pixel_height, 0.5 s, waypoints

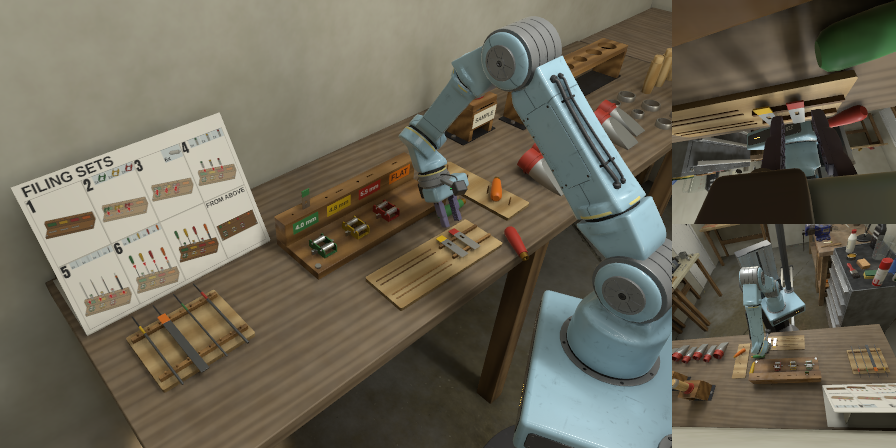R 238 771 949, 31 87 -40, 78 1 62, 28. Camera 819, -1 63 77, 100 1 0

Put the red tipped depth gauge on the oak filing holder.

R450229027500500500500
